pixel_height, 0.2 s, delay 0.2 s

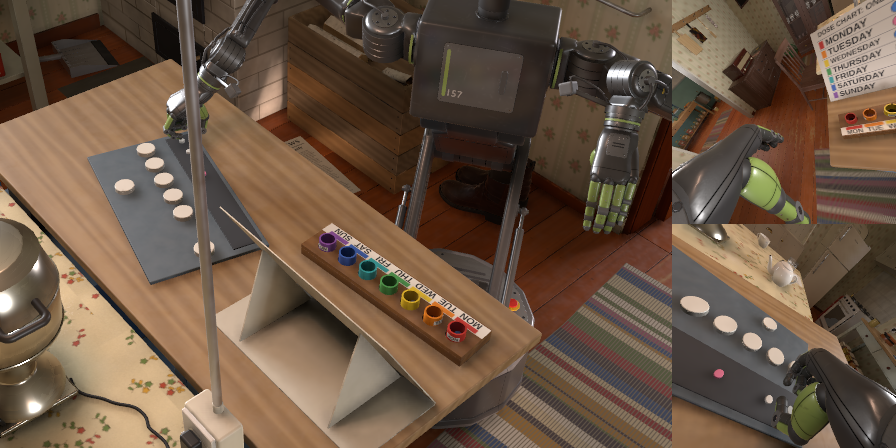R -298 1209 1629, -4 100 -1, -92 -4 -38, 7, tips 17 31 107, 18 63 108, 6 43 74, -10 40 65, -21 39 59. L 493 977 1163, 0 100 0, 26 0 96, 96, tips 15 12 123, 21 -106 124, 4 -106 125, -13 -107 122, -28 -104 102. Base. Camera 1262, 3 67 74, 100 -4 0

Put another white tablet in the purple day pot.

R186140044500500500499t500500500i500500500m500500500r500500500l500500500 L592202285 B500500500
